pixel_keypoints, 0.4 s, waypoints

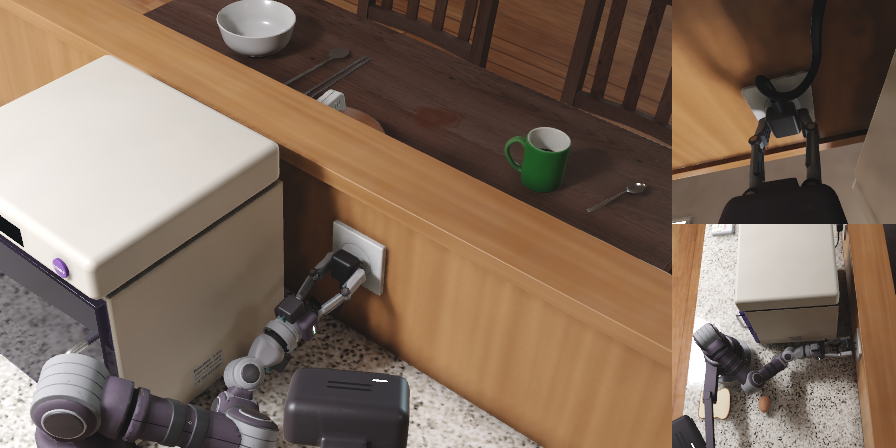R 7 63 1311, 62 -64 45, -77 -43 47, 35. Camera 1036, 3 -76 -65

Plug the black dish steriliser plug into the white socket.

R451657506515569513503559500
